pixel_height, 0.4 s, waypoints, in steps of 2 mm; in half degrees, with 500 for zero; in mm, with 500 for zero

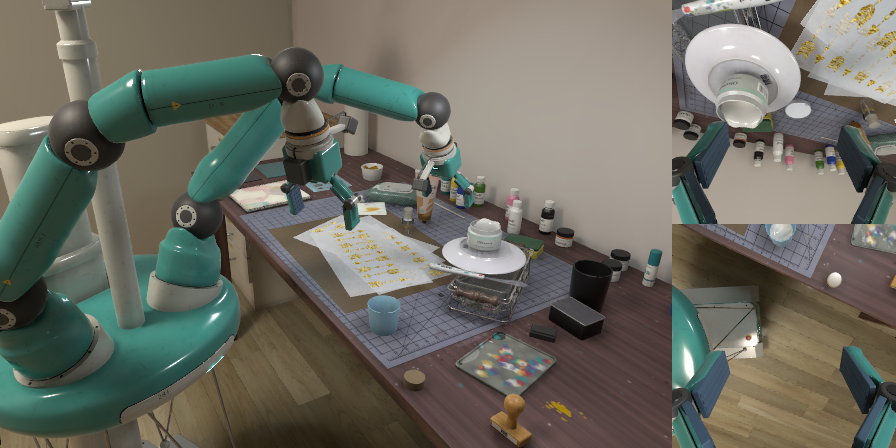R -21 332 764, 14 97 20, 82 0 -57, 95. L 246 433 1101, 27 91 32, -77 0 64, 92. Camera 1443, 0 41 91, 100 1 0

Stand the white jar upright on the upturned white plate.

R324217555500500500500 L425189515500500501503
